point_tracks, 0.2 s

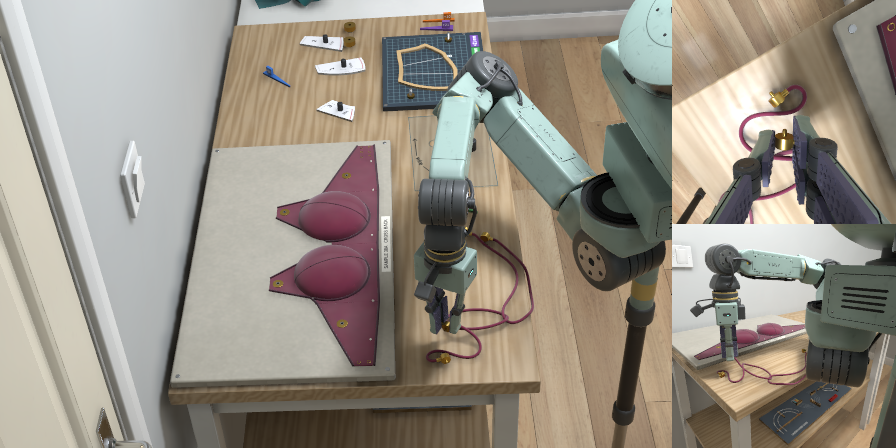R 178 154 1794, 8 75 65, -86 -27 42, 15. Base. Camera 1366, -8 -76 -65
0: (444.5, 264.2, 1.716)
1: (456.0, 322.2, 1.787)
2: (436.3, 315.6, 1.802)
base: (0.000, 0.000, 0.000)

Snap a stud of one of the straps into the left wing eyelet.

0: (431.7, 263.6, 1.717)
1: (442.8, 322.7, 1.786)
2: (430.1, 311.4, 1.807)
